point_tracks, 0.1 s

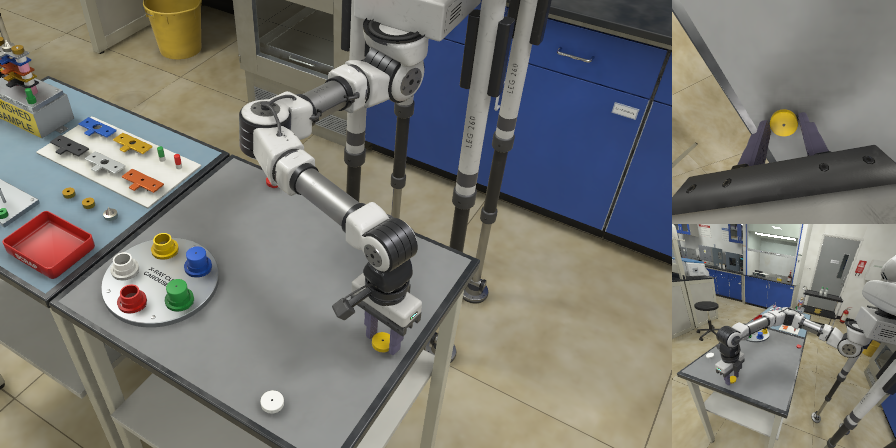R 80 195 1181, 0 73 68, -73 -46 50, 40. Base. Camera 972, 0 -73 -69
0: (385.5, 290.4, 1.099)
1: (396.0, 347.1, 1.165)
2: (368.8, 327.9, 1.196)
base: (0.000, 0.000, 0.000)

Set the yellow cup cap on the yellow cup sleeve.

0: (385.3, 290.4, 1.099)
1: (393.9, 345.8, 1.168)
2: (370.4, 329.3, 1.194)
